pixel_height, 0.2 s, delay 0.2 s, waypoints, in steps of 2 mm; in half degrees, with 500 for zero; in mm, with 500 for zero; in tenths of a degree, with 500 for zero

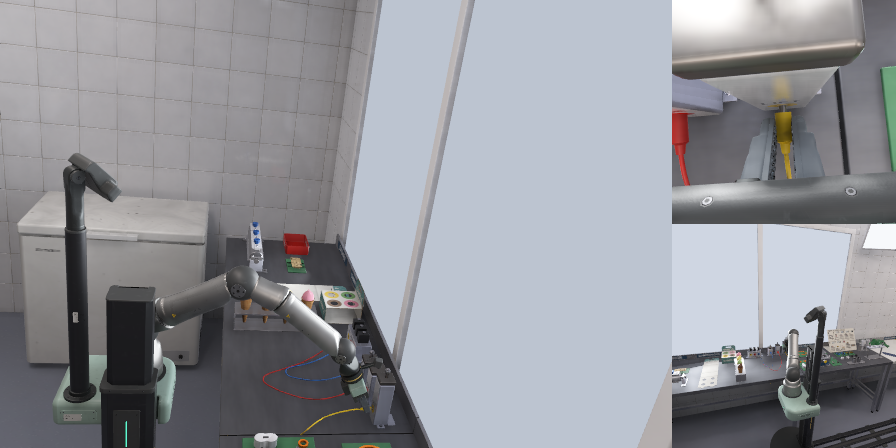R 246 1134 1464, 45 89 7, 16 0 -99, 12. Base. Camera 1188, 5 35 94, 99 -13 0

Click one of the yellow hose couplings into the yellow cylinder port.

R358405028500499503488 B499500500
